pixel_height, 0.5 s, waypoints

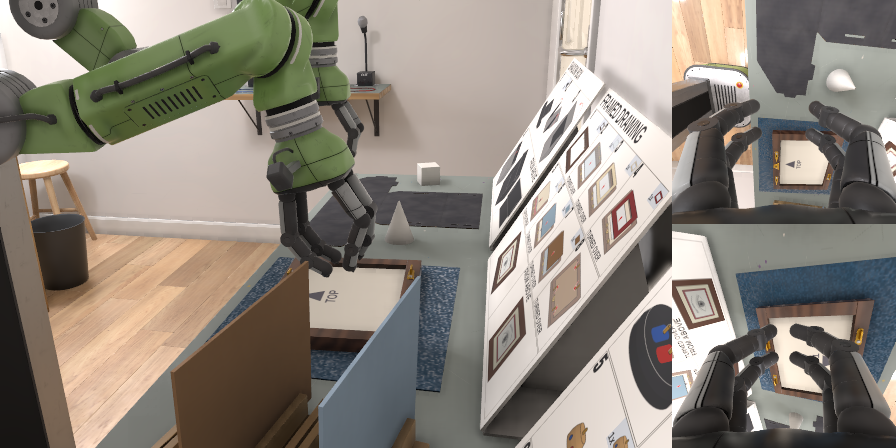R -6 274 677, 27 96 -6, -92 28 27, 13, tips 19 -15 146, 18 14 146, -18 14 146, -18 -15 147. L -30 237 1016, 0 100 0, 98 0 -18, 54, tips 18 35 146, 18 -35 147, -18 -35 146, -18 35 146. Base. Camera 383, -1 33 94, 100 4 0

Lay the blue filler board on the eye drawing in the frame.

R408230177507512527501t500500500i500501501m500501500r500499500 L323157146500500500499t501500500i500500500m500500500r500500500 B500500500
